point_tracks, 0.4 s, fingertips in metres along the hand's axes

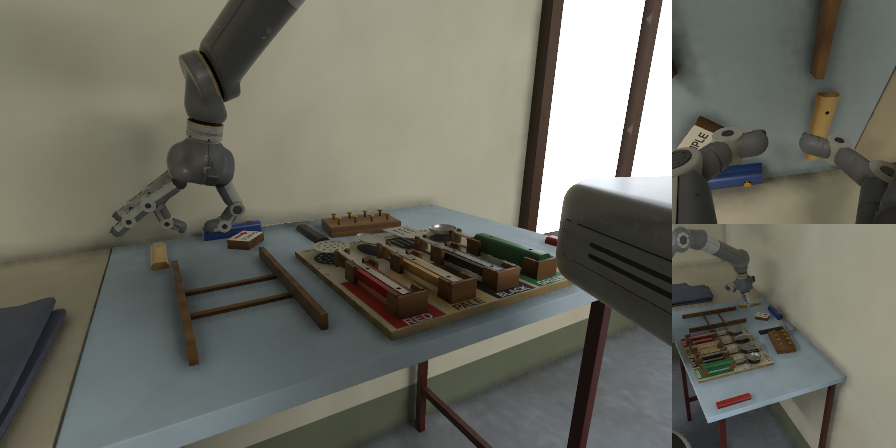R -266 12 711, -22 90 36, -89 -4 -46, 30, tips 0 -28 157, 30 124 157, 0 25 160, -30 125 157. Camera 248, -2 -97 -26
0: (200.2, 168.6, 0.668)
1: (207.9, 229.7, 0.723)
2: (180.0, 228.9, 0.700)
3 thumb: (0.000, -0.028, 0.157)
4 index: (0.030, 0.124, 0.157)
5 middle: (0.000, 0.025, 0.160)
6 ring: (-0.030, 0.125, 0.157)

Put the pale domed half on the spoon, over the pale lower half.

0: (164.2, 173.9, 0.680)
1: (174.5, 232.9, 0.737)
2: (146.3, 232.3, 0.715)
3 thumb: (0.000, -0.028, 0.158)
4 index: (0.030, 0.124, 0.158)
